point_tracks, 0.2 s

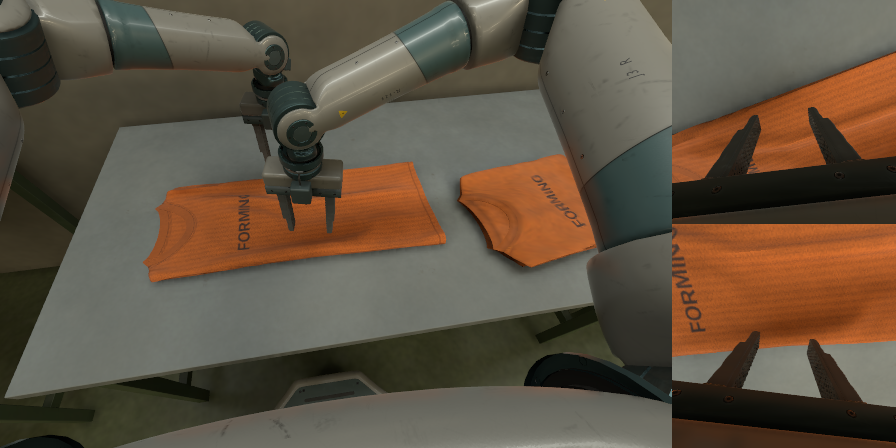R -53 1 608, 0 57 82, 100 6 -5, 69. L -128 -159 720, 0 57 82, 100 6 -4, 69. Base. Head -8 55. Camera 1392, 0 -57 -82
0: (304.4, 184.5, 0.509)
1: (288.7, 222.2, 0.610)
2: (330.7, 224.8, 0.606)
10: (275.3, 117.0, 0.622)
11: (301.1, 160.1, 0.719)
12: (265.6, 158.2, 0.722)
base: (0.000, 0.000, 0.000)
head: (-0.139, 0.962)

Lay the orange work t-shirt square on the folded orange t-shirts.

0: (293.2, 191.5, 0.507)
1: (278.4, 231.1, 0.603)
2: (321.0, 228.0, 0.607)
10: (283.9, 118.3, 0.626)
11: (308.5, 158.9, 0.727)
12: (272.7, 161.2, 0.722)
